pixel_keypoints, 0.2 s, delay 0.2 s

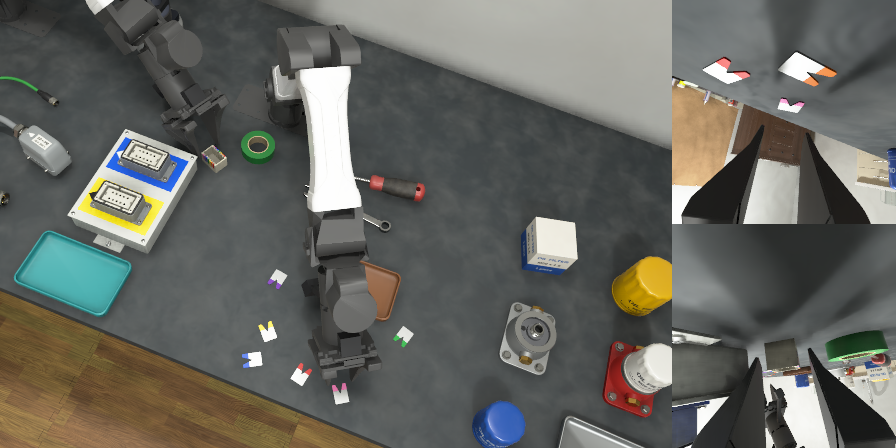R -236 -141 1147, 45 79 41, 69 -60 40, 42. L 5 231 966, 6 95 31, 97 -13 20, 35. Camera 998, 11 -46 -88

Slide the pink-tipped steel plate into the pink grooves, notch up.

R333296501357395501381370500 L497618500519720500485729500
